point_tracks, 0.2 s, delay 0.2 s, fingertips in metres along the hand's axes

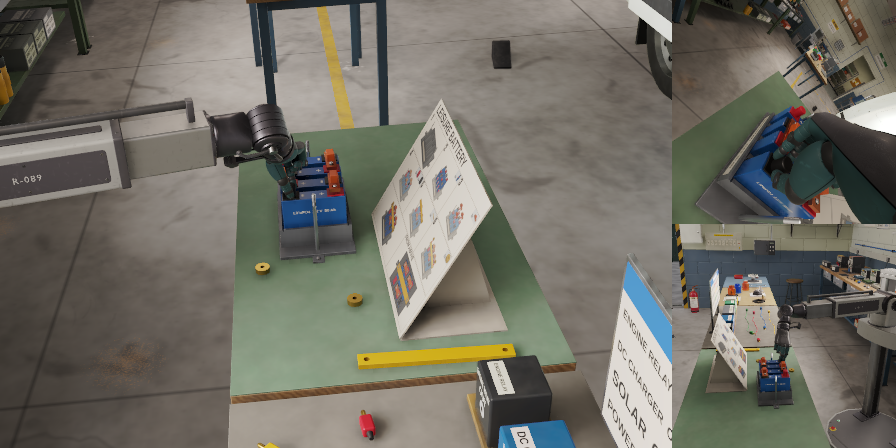R -95 -71 1648, 25 78 57, -9 -57 82, 12, tips 14 33 121, 24 58 122, 5 62 122, -8 29 64, -17 31 57. Base. Camera 949, -5 -84 -54
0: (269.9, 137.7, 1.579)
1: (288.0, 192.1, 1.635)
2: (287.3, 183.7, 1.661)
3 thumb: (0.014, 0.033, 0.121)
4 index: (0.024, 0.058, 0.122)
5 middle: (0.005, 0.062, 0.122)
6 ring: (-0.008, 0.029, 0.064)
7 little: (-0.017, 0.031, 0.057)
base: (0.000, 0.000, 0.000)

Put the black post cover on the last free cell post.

0: (270.7, 137.9, 1.581)
1: (288.6, 192.8, 1.634)
2: (287.7, 183.5, 1.664)
3 thumb: (0.014, 0.031, 0.121)
4 index: (0.025, 0.061, 0.121)
5 middle: (0.005, 0.064, 0.122)
6 ring: (-0.008, 0.029, 0.063)
